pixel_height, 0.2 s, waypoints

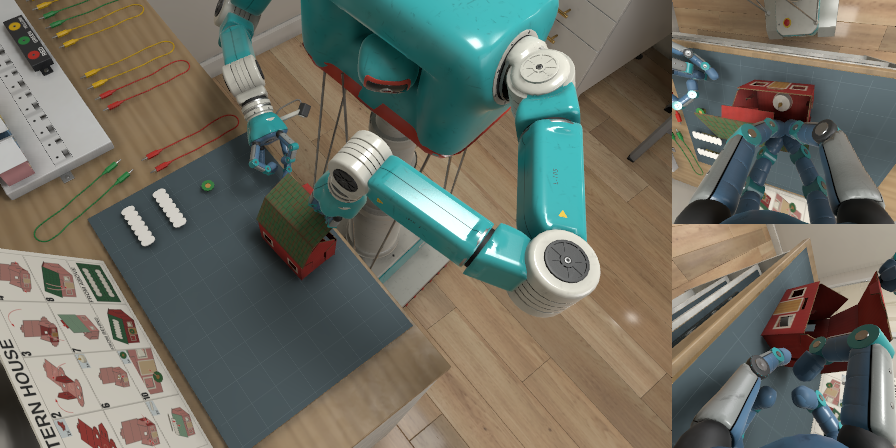R -67 943 606, 39 42 -82, -70 -44 -57, 6, tips 0 0 123, 19 0 91, 0 19 91, -19 0 91. L 22 844 474, -17 97 19, 98 18 -2, 3, tips 0 8 122, 6 0 123, 0 -8 123, -6 0 123. Base. Camera 1017, 3 88 47, 100 -4 0

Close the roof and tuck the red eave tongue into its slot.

R283175074500500500501t500500500i500500500m500500500r500500500 L324209184500500500497t500497498i494500496m500507496r504500498
